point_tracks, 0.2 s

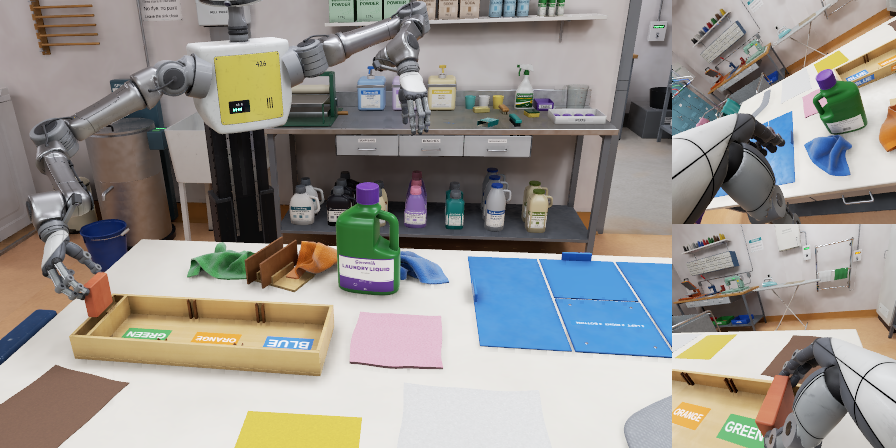R -559 135 1267, 71 68 18, -16 40 -90, 64, tips 12 10 134, 25 91 135, 6 91 135, -11 46 60. L 215 -290 1620, 4 92 40, -21 -38 90, 104, tips 9 10 133, 25 -112 135, 7 -113 135, -11 -113 131. Base. Camera 746, -4 -92 -40
0: (48.2, 246.7, 1.246)
1: (100.3, 273.1, 1.305)
2: (79.8, 291.4, 1.229)
3: (0.012, 0.010, 0.134)
4: (0.025, 0.091, 0.135)
5: (0.006, 0.091, 0.135)
6: (-0.011, 0.046, 0.060)
10: (409.2, 81.9, 1.572)
11: (401.9, 119.2, 1.675)
12: (415.8, 128.5, 1.564)
13: (0.009, 0.010, 0.133)
14: (0.025, -0.112, 0.135)
15: (0.007, -0.113, 0.135)
16: (-0.011, -0.113, 0.131)
base: (0.000, 0.000, 0.000)

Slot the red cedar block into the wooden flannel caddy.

0: (47.5, 248.2, 1.248)
1: (98.1, 275.7, 1.300)
2: (81.3, 290.5, 1.237)
3: (0.014, 0.038, 0.130)
4: (0.025, 0.076, 0.134)
5: (0.006, 0.077, 0.133)
6: (-0.011, 0.046, 0.061)
10: (409.2, 81.9, 1.572)
11: (401.8, 119.3, 1.675)
12: (415.8, 128.5, 1.564)
